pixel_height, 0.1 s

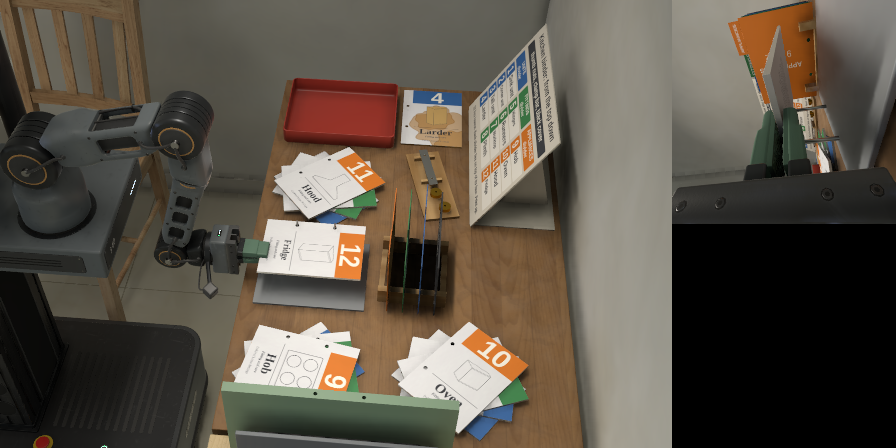R -148 1391 1240, 100 0 -10, 0 100 -1, 4. Base. Camera 1464, 0 73 69, 100 0 0

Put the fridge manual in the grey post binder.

R262254065501500501496
